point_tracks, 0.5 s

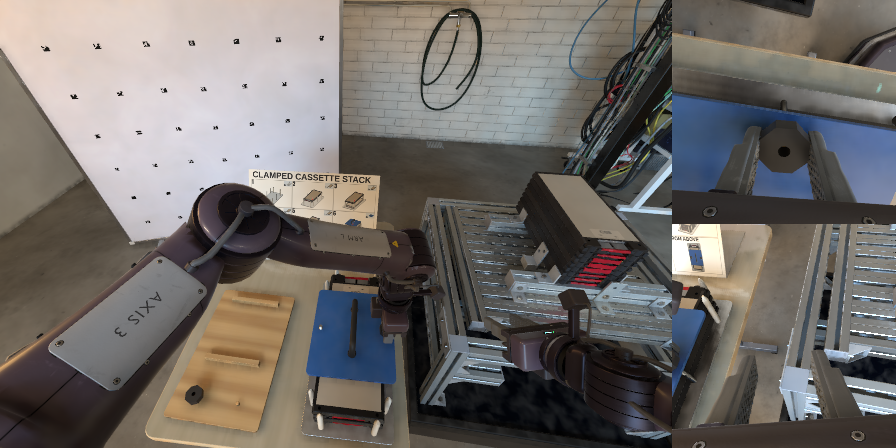R 315 186 544, -10 -3 99, 99 -8 9, 41. L 120 249 679, 0 74 67, -1 67 -74, 34. Base. Camera 721, 0 -74 -67
0: (556.8, 351.6, 0.425)
1: (486.8, 323.4, 0.542)
2: (517.2, 319.6, 0.547)
10: (392.7, 300.1, 0.599)
11: (387.4, 339.9, 0.659)
12: (384.7, 318.3, 0.700)
base: (0.000, 0.000, 0.000)

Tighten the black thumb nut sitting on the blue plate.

0: (556.8, 351.7, 0.425)
1: (486.8, 323.5, 0.542)
2: (517.3, 319.7, 0.547)
10: (392.5, 300.3, 0.599)
11: (384.3, 332.5, 0.672)
12: (387.9, 325.7, 0.685)
